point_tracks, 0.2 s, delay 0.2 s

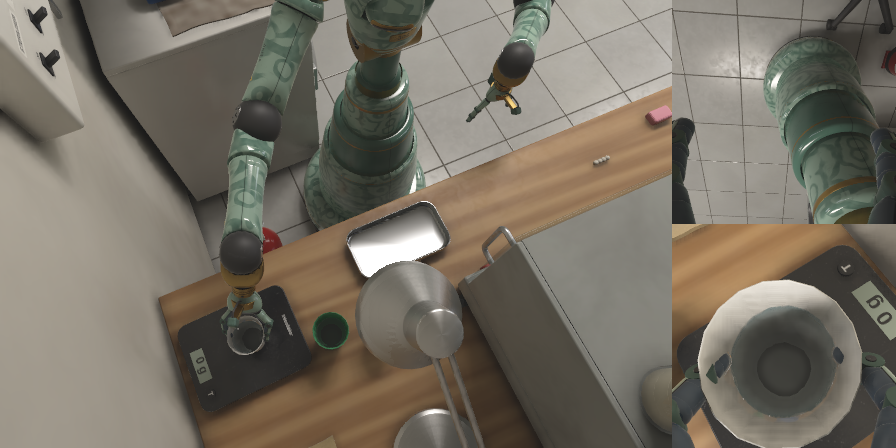R -154 192 820, -5 86 51, -100 -8 4, 51, tips 0 -33 96, 0 29 97. L 344 -254 1069, 1 33 94, -92 38 -13, 83, tips 0 50 96, 0 -49 97. Camera 941, -1 -34 -94
0: (242.2, 278.8, 0.759)
1: (266.2, 336.2, 0.819)
2: (225.4, 332.4, 0.822)
3: (0.000, -0.033, 0.096)
4: (0.000, 0.029, 0.097)
10: (505.6, 77.0, 0.956)
11: (467.8, 118.3, 1.063)
12: (507.9, 102.3, 1.076)
13: (0.000, 0.050, 0.096)
14: (0.000, -0.049, 0.097)

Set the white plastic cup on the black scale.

0: (240.3, 281.1, 0.760)
1: (259.4, 337.9, 0.820)
2: (227.2, 334.6, 0.822)
3: (0.000, -0.029, 0.097)
4: (0.000, 0.023, 0.096)
10: (505.6, 76.7, 0.956)
11: (467.7, 118.0, 1.063)
12: (507.9, 102.1, 1.076)
